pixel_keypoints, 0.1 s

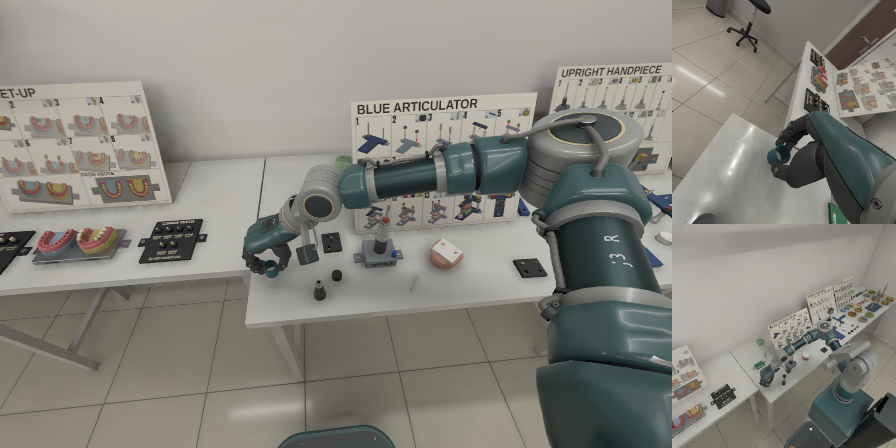R -136 88 554, -5 66 75, -100 -2 -5, 22, tips 15 28 125, 24 65 125, 6 65 125, -10 40 61, -21 40 55. Base. Head -6 49. Camera 520, 0 -66 -75

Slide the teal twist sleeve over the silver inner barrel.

R429491466444550471431550472t501511497i499494499m500496499r500500498l500500499 B500500500
